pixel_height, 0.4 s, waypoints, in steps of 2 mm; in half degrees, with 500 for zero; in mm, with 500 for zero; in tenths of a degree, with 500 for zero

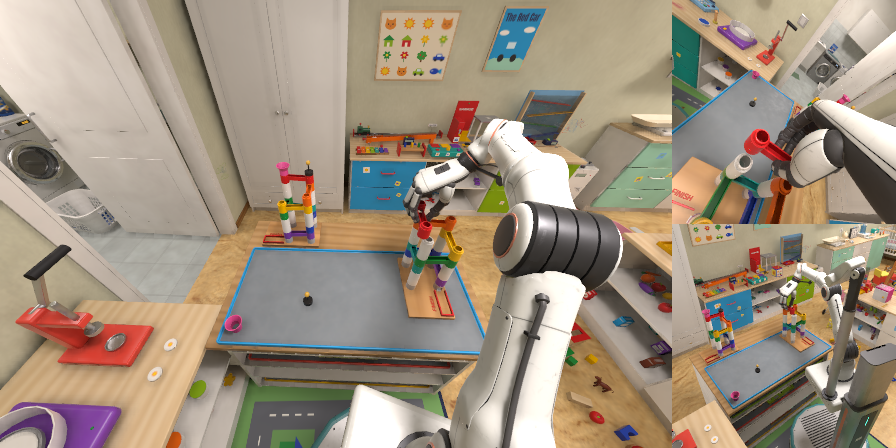R 285 496 578, -1 100 1, -100 -1 8, 17, tips 22 47 177, 33 86 178, 9 86 178, -14 60 80, -31 59 72. Base. Camera 1633, 0 68 74, 100 0 0

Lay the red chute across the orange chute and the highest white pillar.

R428213571499494499485t501513496i499495499m499493497r500500500l501500500 B500500500
